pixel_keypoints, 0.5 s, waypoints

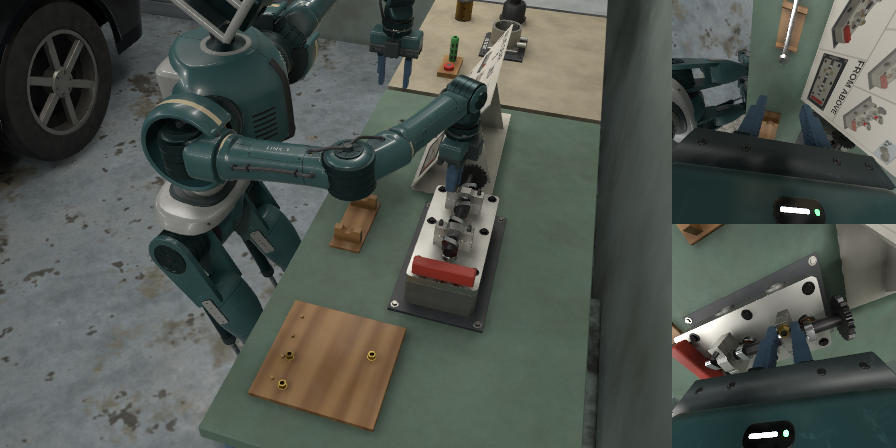R 246 -88 1356, 0 75 66, 48 -58 66, 19. L 134 -333 1497, -1 75 66, 95 21 -23, 47. Base. Camera 1823, 0 -75 -66

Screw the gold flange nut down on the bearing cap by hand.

R623365500617441504614433496 L561213500570289501542281500 B499500500
